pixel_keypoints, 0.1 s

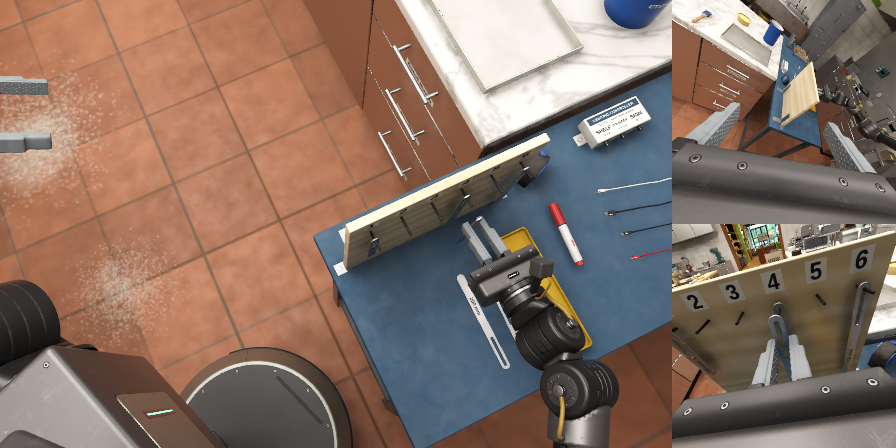R 228 6 931, -41 -77 49, 91 -41 11, 15. L -388 -146 743, 90 -8 42, 35 70 -62, 110. Base. Camera 1122, 0 -26 -96

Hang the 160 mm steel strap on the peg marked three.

R657603498612515499622508497 L117332500 B500500500
